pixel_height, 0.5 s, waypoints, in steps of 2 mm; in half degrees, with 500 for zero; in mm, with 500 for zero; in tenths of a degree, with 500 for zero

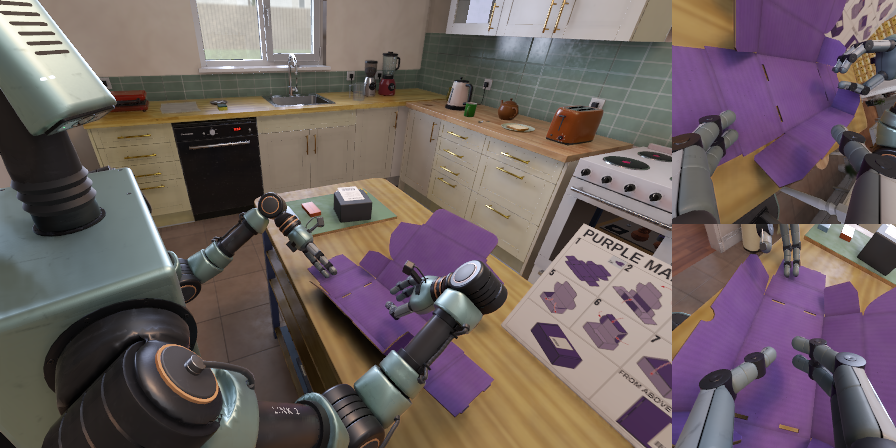R 151 539 551, -44 70 57, 59 -25 77, 17, tips 0 -17 145, 12 17 147, -12 17 147. L -2 562 680, 68 59 -43, 9 -65 -75, 105, tips 0 62 146, 12 -61 147, -12 -60 147. Base. Camera 1473, 1 52 85, 100 -3 0

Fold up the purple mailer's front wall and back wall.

R386300456498500499501t500500501i500500500m500500500 L329270454499500501505t500500500i500500500m500490498 B500500500
